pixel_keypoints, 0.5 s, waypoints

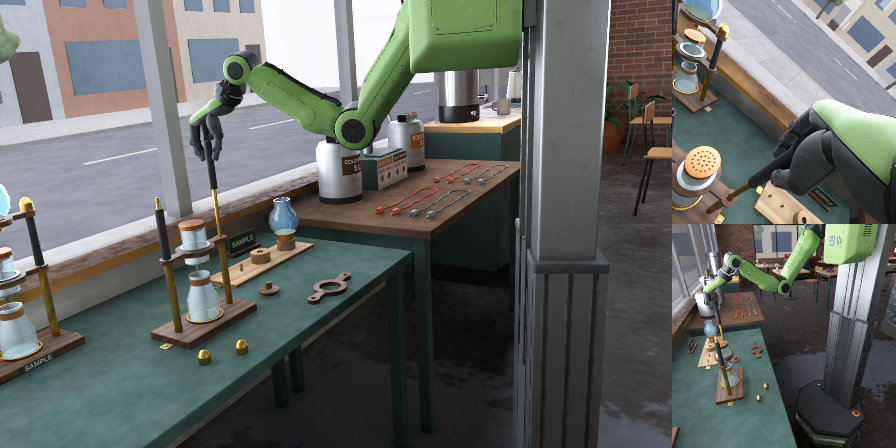R -298 -163 1344, 5 95 32, -92 -8 39, 12, tips 15 32 124, 23 61 125, 6 58 125, -10 42 59. Base. Camera 595, -7 -96 -28

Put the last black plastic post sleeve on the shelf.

R370357512380432514373431510t500506499i500498500m501497499r500500500 B500500500
